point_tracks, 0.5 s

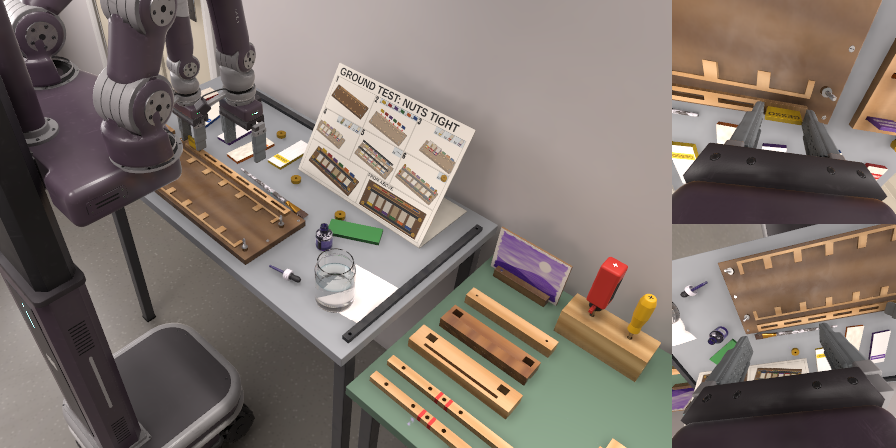R -207 -177 1379, -2 74 67, -72 -48 50, 94. L -386 -228 1650, -4 75 66, -72 -48 50, 55. Base. Camera 1828, 2 -74 -68
0: (239.2, 98.6, 1.298)
1: (260.1, 155.6, 1.350)
2: (227.9, 134.6, 1.408)
10: (187.3, 100.1, 1.570)
11: (184.6, 133.4, 1.669)
12: (201.1, 144.8, 1.631)
base: (0.000, 0.000, 0.000)

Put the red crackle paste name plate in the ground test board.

0: (239.2, 98.6, 1.298)
1: (260.1, 155.6, 1.350)
2: (228.0, 134.6, 1.408)
10: (185.7, 94.2, 1.559)
11: (182.8, 128.0, 1.658)
12: (199.6, 139.5, 1.620)
